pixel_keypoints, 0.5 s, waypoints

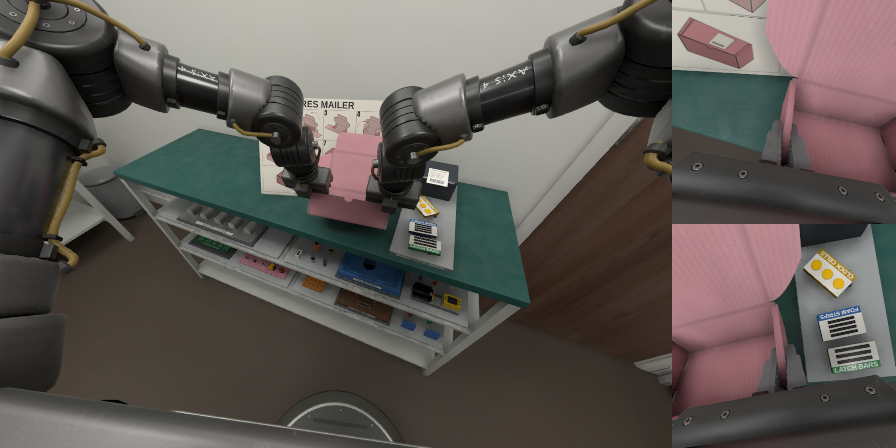R 136 -37 584, 12 35 93, 96 20 -20, 9. L -56 -77 624, 12 34 93, 96 20 -20, 8. Base. Head 6 46. Camera 485, 0 -70 -71

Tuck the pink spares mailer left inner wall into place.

R553453535545484527552486530 L470433531484466527477464524 B500500500
